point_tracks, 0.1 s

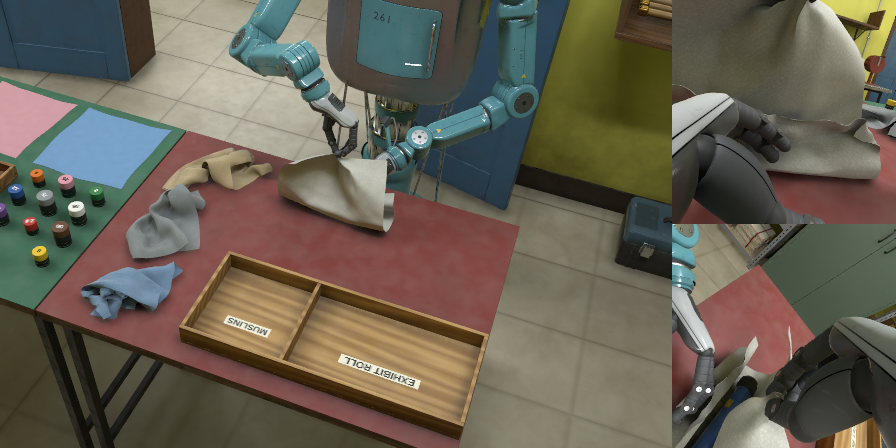R 3 -168 1702, -11 80 59, 93 29 -21, 0, tips 15 43 122, 21 57 125, 4 52 122. L 10 -100 1860, -89 30 33, 13 -53 84, 66, tips 15 -6 124, 21 -87 126, 4 -87 125. Base. Camera 2025, 6 -71 -70
0: (342.6, 101.0, 1.631)
1: (332.2, 147.4, 1.704)
2: (340.5, 149.8, 1.700)
3: (0.015, 0.043, 0.122)
4: (0.021, 0.057, 0.125)
5: (0.004, 0.052, 0.122)
10: (383.9, 166.4, 1.821)
11: (341.4, 174.1, 1.896)
12: (337.0, 190.9, 1.824)
13: (0.015, -0.006, 0.124)
14: (0.021, -0.087, 0.126)
15: (0.004, -0.087, 0.125)
base: (0.000, 0.000, 0.000)

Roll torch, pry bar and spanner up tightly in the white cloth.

0: (340.7, 102.8, 1.621)
1: (330.8, 148.7, 1.696)
2: (339.2, 151.1, 1.692)
3: (0.017, 0.056, 0.116)
4: (0.020, 0.046, 0.121)
10: (384.4, 167.9, 1.811)
11: (342.3, 176.9, 1.886)
12: (337.0, 190.7, 1.819)
13: (0.015, -0.011, 0.124)
14: (0.021, -0.083, 0.126)
15: (0.004, -0.082, 0.125)
